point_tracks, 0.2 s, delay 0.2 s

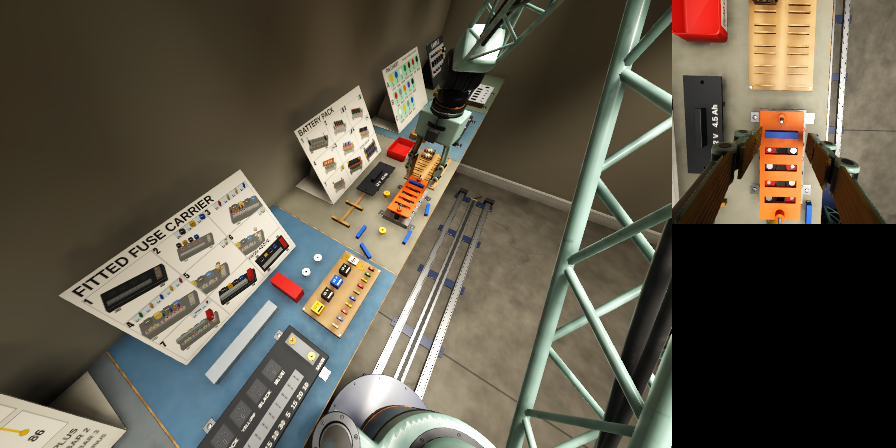R 313 -178 825, 0 60 80, 76 52 -39, 72. Base. Camera 1513, 0 -60 -80
0: (431.0, 146.3, 0.728)
1: (408.8, 169.3, 0.843)
2: (431.4, 180.3, 0.807)
base: (0.000, 0.000, 0.000)

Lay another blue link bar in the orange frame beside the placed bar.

0: (441.1, 149.8, 0.699)
1: (421.4, 170.8, 0.821)
2: (435.6, 187.7, 0.768)
